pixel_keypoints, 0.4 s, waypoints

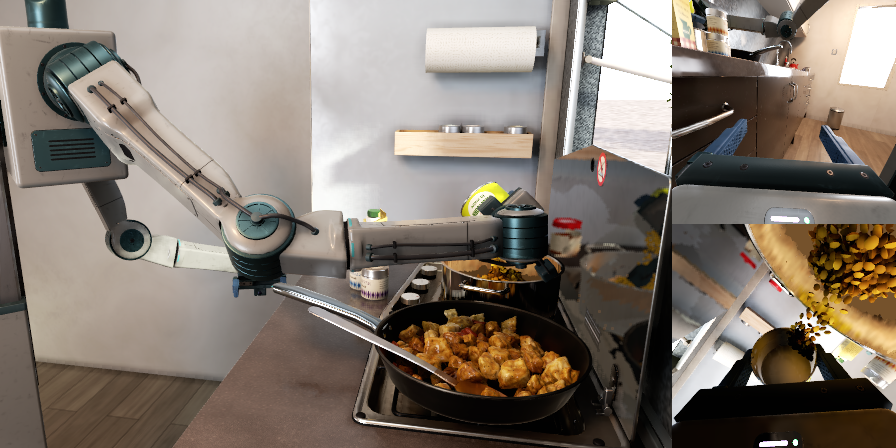R 279 -16 982, 10 -15 98, -71 69 18, 81. L -188 165 1378, 14 25 -96, -99 3 -13, 104. Camera 1336, 0 -97 -26

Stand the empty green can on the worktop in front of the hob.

R671507499679460497637510499 L423573500398600500449596500
